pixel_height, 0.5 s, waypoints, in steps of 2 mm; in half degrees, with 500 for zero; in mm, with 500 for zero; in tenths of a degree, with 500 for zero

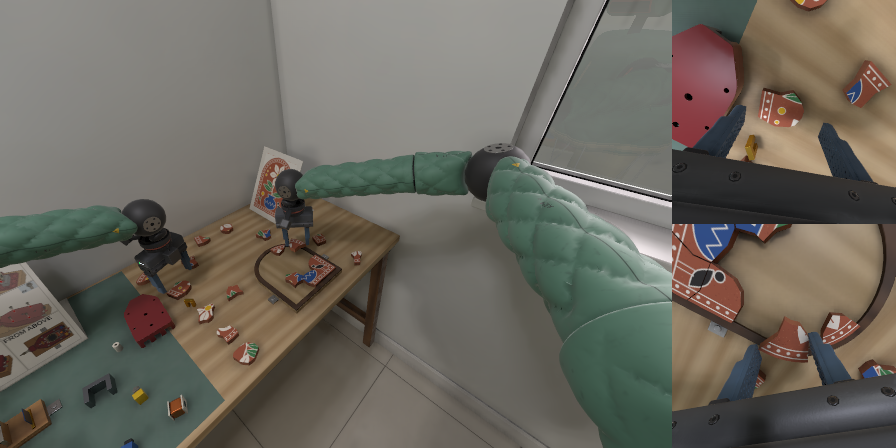R -124 600 684, 0 100 0, -100 0 -8, 54. L -453 603 532, 0 100 0, 37 0 93, 83. Base. Camera 1421, 0 61 79, 100 0 0

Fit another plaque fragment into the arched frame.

R296242407500499500491 L174276409 B500500500
